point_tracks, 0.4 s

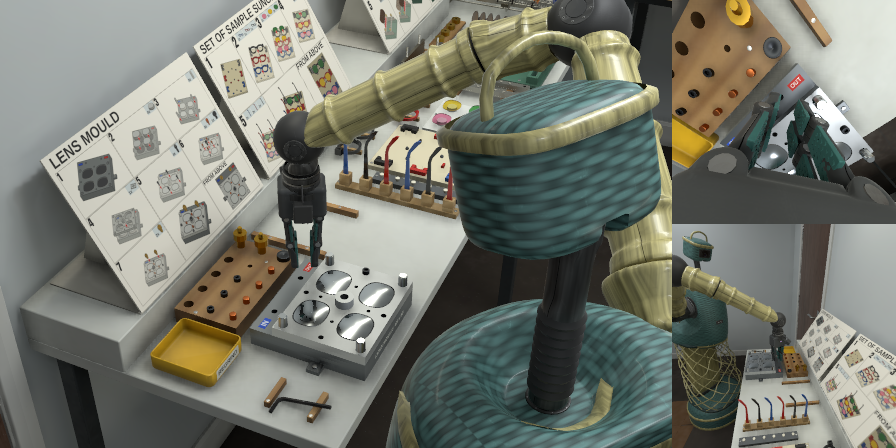R -56 47 1655, 1 81 59, 100 -5 5, 21. Base. Camera 1115, -1 -81 -59
0: (300.9, 193.5, 1.585)
1: (291.4, 250.5, 1.654)
2: (314.8, 249.4, 1.656)
base: (0.000, 0.000, 0.000)

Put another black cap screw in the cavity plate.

0: (250.2, 193.7, 1.587)
1: (245.5, 255.2, 1.646)
2: (262.4, 244.6, 1.671)
